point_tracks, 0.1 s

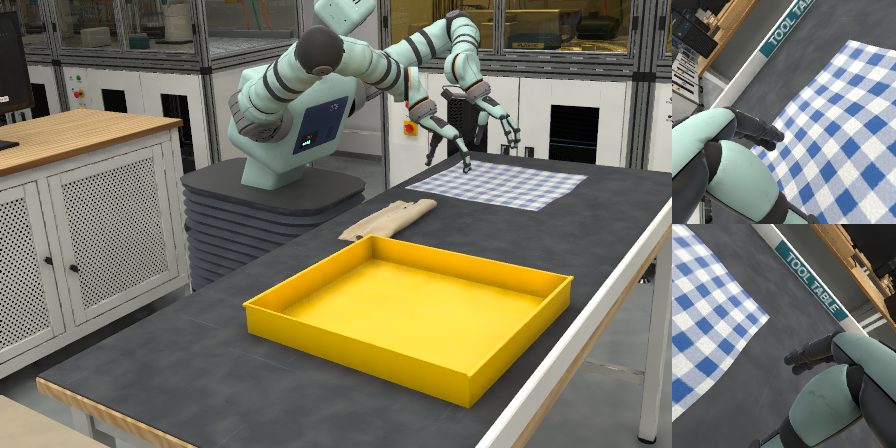R 250 -133 1655, 6 94 33, 77 16 -61, 81, tips 12 -11 103, 18 90 104, 4 90 105. L 390 -199 1813, 7 94 32, -77 -16 62, 81, tips 12 10 103, 18 -89 104, 4 -90 105. Base. Camera 1289, -5 -94 -34
0: (445.9, 110.5, 1.616)
1: (427.5, 161.3, 1.686)
2: (466.4, 166.3, 1.624)
3: (0.012, -0.011, 0.103)
4: (0.018, 0.090, 0.104)
5: (0.004, 0.090, 0.105)
10: (494.2, 92.7, 1.774)
11: (475.8, 139.9, 1.844)
12: (512.9, 143.6, 1.782)
13: (0.012, 0.010, 0.103)
14: (0.018, -0.089, 0.104)
15: (0.004, -0.090, 0.105)
base: (0.000, 0.000, 0.000)

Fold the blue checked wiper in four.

0: (445.4, 110.2, 1.616)
1: (427.2, 161.1, 1.686)
2: (466.1, 166.0, 1.624)
3: (0.013, -0.011, 0.103)
5: (0.003, 0.090, 0.105)
10: (493.8, 92.4, 1.774)
11: (475.6, 139.6, 1.844)
12: (512.6, 143.3, 1.782)
13: (0.012, 0.011, 0.103)
14: (0.018, -0.089, 0.105)
15: (0.003, -0.090, 0.105)
base: (0.022, 0.041, -0.001)
